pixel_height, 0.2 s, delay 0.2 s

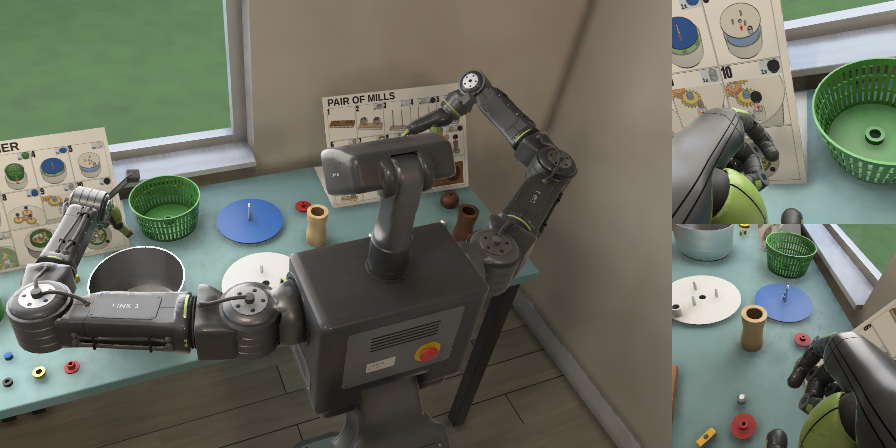R 257 860 1189, -7 90 -42, -98 1 18, 24, tips 16 20 106, 17 74 108, 6 44 74, -10 40 66, -22 39 60. L -434 954 1010, 29 93 24, 67 -1 -75, 28, tips 16 -17 107, 16 -77 107, 6 -43 74, -10 -41 66, -21 -39 60. Base. Camera 1079, 4 67 74, 100 -6 0

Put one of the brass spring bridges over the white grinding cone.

R417160219500500500501t500500500i500500500m500500500l500500500 L081248081501473500501t500500500i500500500m500500499r500500500l500499500 B500500500
